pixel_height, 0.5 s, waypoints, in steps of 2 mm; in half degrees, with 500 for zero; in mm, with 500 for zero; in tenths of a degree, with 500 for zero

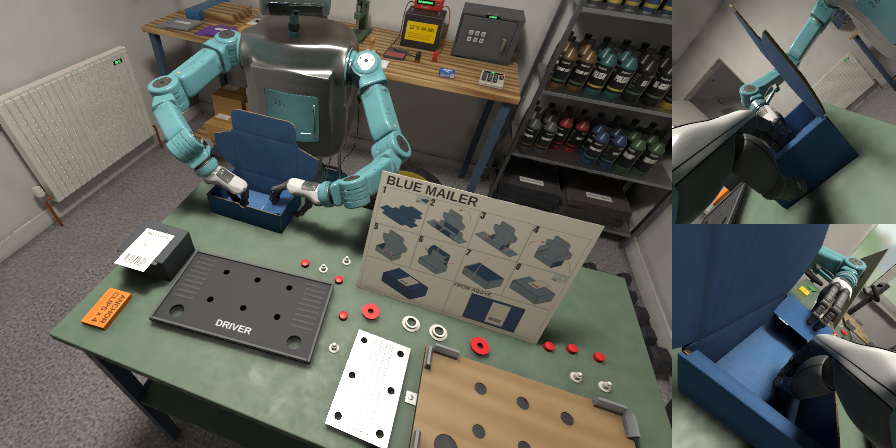R -240 705 769, 4 100 8, 95 -1 -32, 0, tips 12 53 121, 19 48 123, 5 41 118. L -94 662 727, -46 88 15, 84 48 -27, 54, tips 15 -13 124, 21 -82 125, 4 -82 126. Base. Camera 1540, 4 70 71, 100 -6 0

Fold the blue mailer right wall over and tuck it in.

R238208410501500501500t506517491i500490495m499501502 L282204438493498477498t500500500i500501500m500501500 B500500500
